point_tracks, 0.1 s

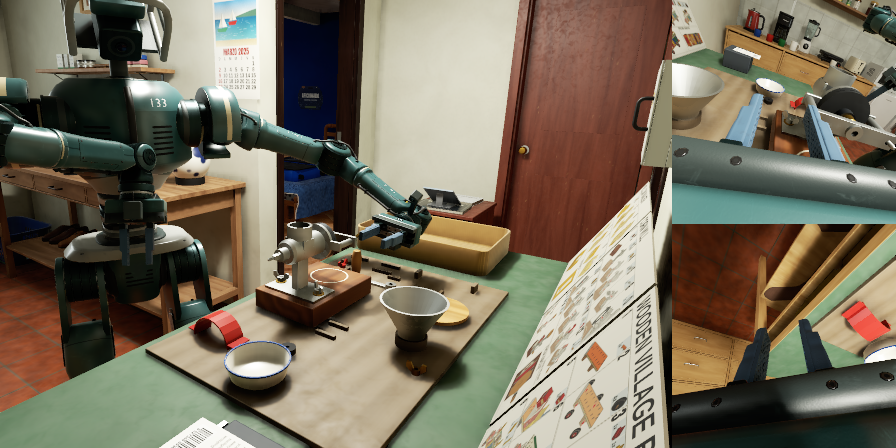R -403 72 909, 5 99 -9, 98 -3 22, 33. L 84 33 983, -59 20 -78, -80 -30 52, 46. Base. Camera 450, 3 -96 -27
0: (135.8, 199.9, 0.920)
1: (122.5, 259.0, 0.904)
2: (150.4, 257.8, 0.915)
10: (399.4, 226.8, 1.077)
11: (360.9, 233.5, 1.000)
12: (386.2, 243.0, 0.966)
base: (0.000, 0.000, 0.000)

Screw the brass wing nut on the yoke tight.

0: (135.9, 199.9, 0.920)
1: (122.5, 259.0, 0.904)
2: (150.4, 257.8, 0.915)
10: (400.3, 226.1, 1.086)
11: (362.2, 232.7, 1.009)
12: (387.4, 242.2, 0.975)
